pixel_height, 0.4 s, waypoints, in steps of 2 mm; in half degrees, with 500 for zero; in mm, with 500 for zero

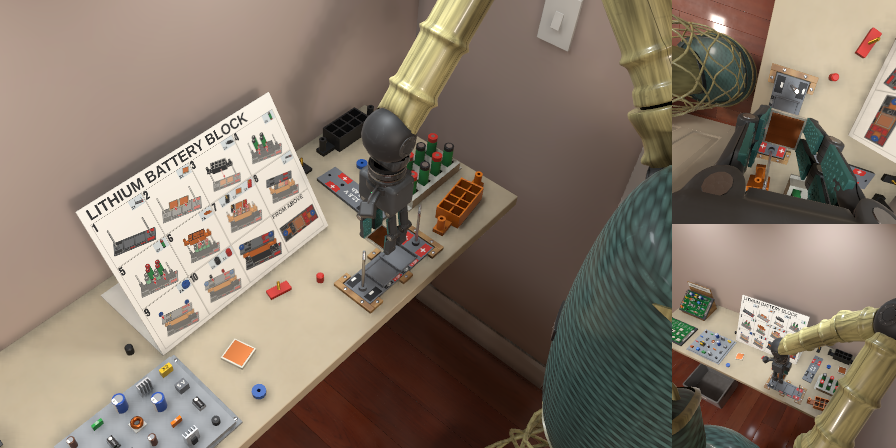R 83 989 864, 1 100 -1, -72 1 70, 45. Camera 1964, 0 75 67, 100 0 0

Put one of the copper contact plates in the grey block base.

R382254454501499500490
